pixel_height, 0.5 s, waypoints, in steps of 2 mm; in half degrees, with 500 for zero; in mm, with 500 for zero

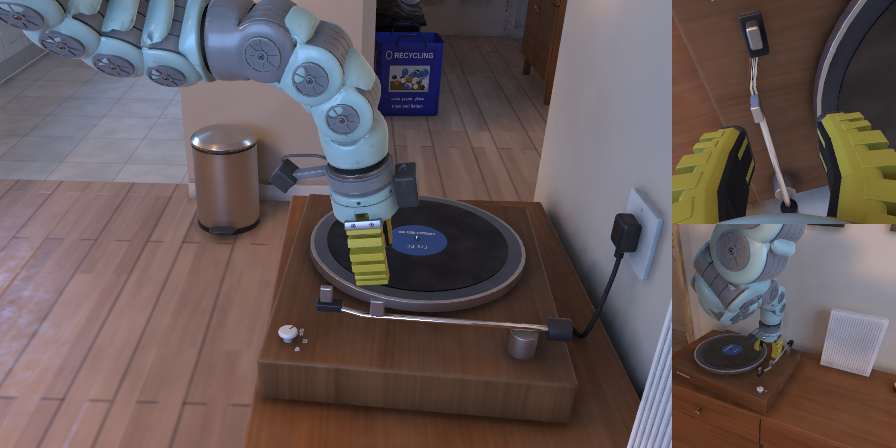R 48 399 655, 18 98 10, 12 -13 99, 41. Camera 1345, 1 48 88, 100 -1 0

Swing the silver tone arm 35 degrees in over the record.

R377287456500499500460
